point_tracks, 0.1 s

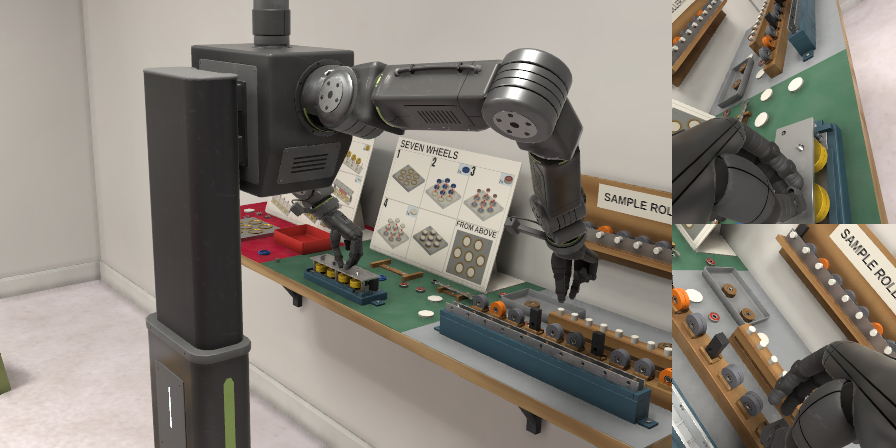R 393 120 1414, 0 96 26, 60 -21 77, 16, tips 12 25 104, 20 54 105, 5 54 106, -8 33 55, -18 33 50. L 21 88 1834, -1 96 27, -92 -11 37, 3, tips 13 -30 105, 20 -46 106, 5 -46 106, -8 -34 55, -18 -33 50. Base. Camera 640, 1 -96 -27
0: (569.5, 225.3, 1.382)
1: (559.9, 295.5, 1.400)
2: (568.0, 289.8, 1.428)
3: (0.012, 0.025, 0.104)
4: (0.020, 0.054, 0.105)
5: (0.005, 0.054, 0.106)
6: (-0.008, 0.033, 0.055)
7: (-0.018, 0.033, 0.050)
10: (345.2, 210.4, 1.802)
11: (339.6, 261.8, 1.838)
12: (349.4, 263.2, 1.829)
13: (0.013, -0.030, 0.105)
14: (0.020, -0.046, 0.106)
15: (0.005, -0.046, 0.106)
16: (-0.008, -0.034, 0.055)
17: (-0.018, -0.033, 0.050)
base: (0.000, 0.000, 0.000)

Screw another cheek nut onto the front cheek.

0: (569.6, 225.2, 1.383)
1: (559.9, 295.5, 1.400)
2: (568.1, 289.7, 1.428)
10: (345.3, 210.6, 1.802)
11: (341.3, 261.7, 1.840)
12: (347.8, 263.7, 1.827)
13: (0.013, -0.040, 0.101)
14: (0.019, -0.044, 0.104)
15: (0.005, -0.042, 0.103)
16: (-0.008, -0.034, 0.052)
17: (-0.018, -0.033, 0.048)
